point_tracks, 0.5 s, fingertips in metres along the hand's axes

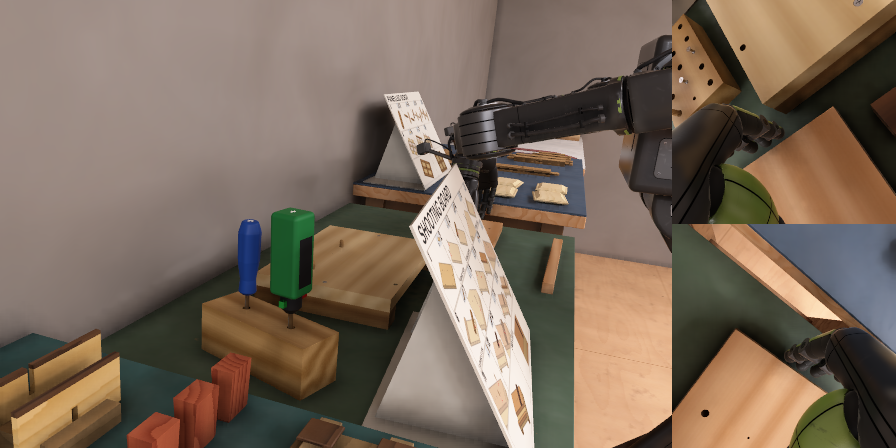R 358 -51 1593, -29 87 -41, 22 47 85, 96, tips 15 -12 122, 21 106 124, 4 106 125, -12 107 122, -29 104 102. L 253 30 1337, 5 85 53, 36 -51 78, 96, tips 15 12 123, 21 -105 125, 4 -106 125, -12 -107 122, -28 -104 102. Base. Camera 408, 7 -96 -26
0: (478.1, 166.4, 1.641)
1: (468.9, 192.6, 1.543)
2: (470.2, 214.4, 1.642)
3 thumb: (0.015, -0.012, 0.122)
4 index: (0.021, 0.106, 0.124)
5 middle: (0.004, 0.106, 0.125)
6 ring: (-0.012, 0.107, 0.122)
7 little: (-0.029, 0.104, 0.102)
10: (451.6, 189.5, 1.273)
11: (453.8, 223.3, 1.382)
12: (443.0, 250.8, 1.291)
13 thumb: (0.015, 0.012, 0.123)
14 index: (0.021, -0.105, 0.125)
15 middle: (0.004, -0.106, 0.125)
16 ring: (-0.012, -0.107, 0.122)
17 little: (-0.028, -0.104, 0.102)
base: (0.000, 0.000, 0.000)

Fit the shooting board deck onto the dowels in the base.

0: (476.0, 172.2, 1.629)
1: (467.0, 198.4, 1.529)
2: (468.0, 220.6, 1.628)
4 index: (0.021, 0.105, 0.124)
7 little: (-0.028, 0.104, 0.103)
10: (453.2, 193.8, 1.289)
11: (456.3, 226.4, 1.399)
12: (444.9, 254.2, 1.309)
14 index: (0.021, -0.106, 0.124)
15 middle: (0.004, -0.107, 0.125)
